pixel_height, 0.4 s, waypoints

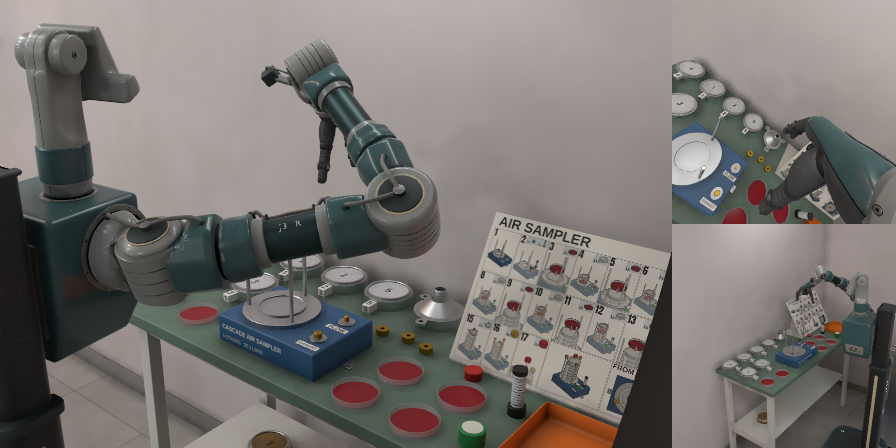R 7 386 1313, 0 100 0, 55 0 83, 96, tips 15 -12 123, 24 104 125, 6 106 125, -10 39 69, -21 38 62. Base. Camera 772, 0 35 94, 100 1 0

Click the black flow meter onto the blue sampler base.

R368194346500518500471t500519501i500480501m500482500r500501497l501501497 B500500500
